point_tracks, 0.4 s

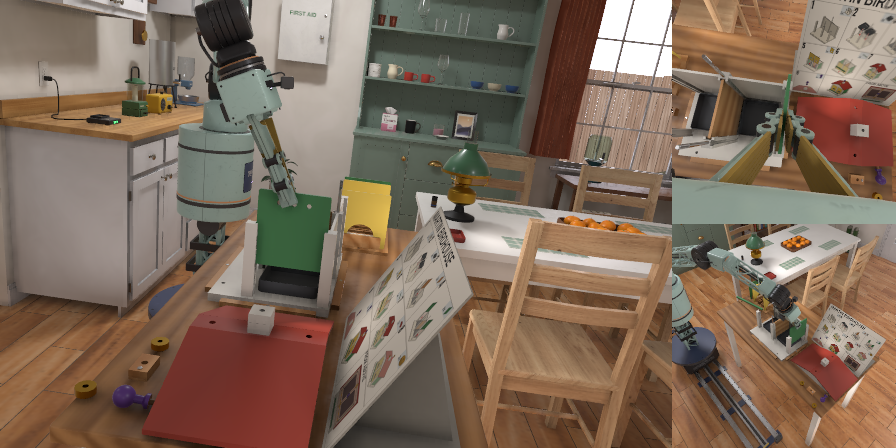R -97 -59 1056, 32 92 24, -9 28 -96, 5. Base. Camera 496, 11 -95 -28
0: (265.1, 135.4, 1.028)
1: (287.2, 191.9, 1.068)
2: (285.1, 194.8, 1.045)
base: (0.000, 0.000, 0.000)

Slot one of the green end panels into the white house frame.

0: (262.7, 166.7, 1.046)
1: (284.3, 221.5, 1.084)
2: (282.5, 224.2, 1.065)
